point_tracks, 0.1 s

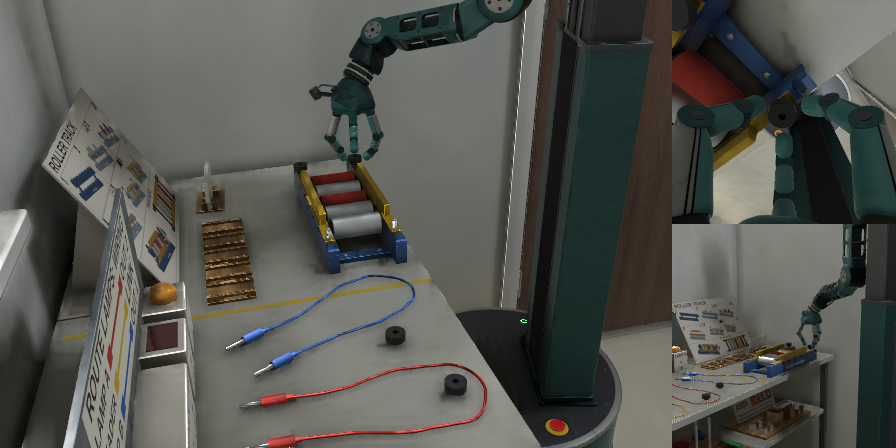R 40 -156 1417, 5 88 47, 86 -27 43, 40, tips 0 -28 152, 24 14 152, -25 14 152. Base. Camera 603, -5 -89 -46
0: (351.8, 96.4, 1.361)
1: (341.9, 153.7, 1.404)
2: (365.4, 147.4, 1.430)
3: (0.000, -0.028, 0.152)
4: (0.024, 0.014, 0.152)
5: (-0.025, 0.014, 0.152)
base: (0.000, 0.000, 0.000)

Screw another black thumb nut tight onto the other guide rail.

0: (351.0, 96.3, 1.362)
1: (345.6, 155.4, 1.395)
2: (360.6, 145.7, 1.440)
3: (0.000, -0.029, 0.152)
4: (0.025, 0.015, 0.152)
5: (-0.025, 0.015, 0.152)
